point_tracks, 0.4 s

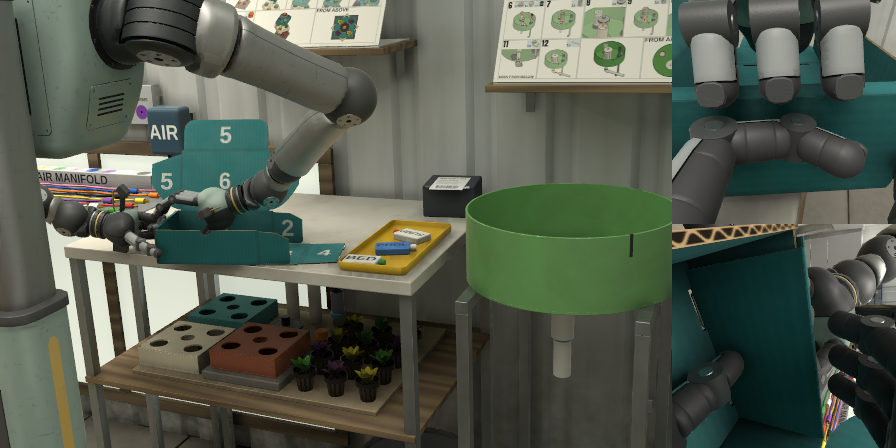R -345 7 1823, -90 34 25, -38 -91 -13, 54, tips 0 -36 145, 23 36 147, 0 37 147, -23 37 146. L -343 29 1828, 97 17 -17, -22 35 -91, 126, tips 0 84 141, 23 22 99, 0 -82 144, -23 -76 146. Base. Camera 1371, -6 -96 -28
0: (219.7, 206.4, 1.792)
1: (176.9, 242.7, 1.827)
2: (162.4, 210.1, 1.818)
3: (0.000, -0.036, 0.145)
4: (0.023, 0.036, 0.147)
5: (0.000, 0.037, 0.147)
6: (-0.023, 0.037, 0.146)
10: (118.4, 227.0, 1.849)
11: (157.4, 250.1, 1.762)
12: (184.7, 224.8, 1.895)
13: (0.000, 0.084, 0.141)
14: (0.023, 0.022, 0.099)
15: (0.000, -0.082, 0.144)
16: (-0.023, -0.076, 0.146)
base: (0.000, 0.000, 0.000)

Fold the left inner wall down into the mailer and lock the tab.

0: (218.8, 210.3, 1.795)
1: (173.1, 240.4, 1.828)
2: (163.3, 217.0, 1.821)
3: (0.000, -0.019, 0.141)
4: (0.023, 0.035, 0.147)
5: (0.000, 0.036, 0.147)
6: (-0.023, 0.037, 0.147)
10: (121.2, 228.3, 1.846)
11: (160.6, 251.2, 1.759)
12: (187.5, 225.7, 1.892)
13: (0.000, 0.074, 0.146)
15: (0.000, -0.076, 0.147)
16: (-0.023, -0.067, 0.150)
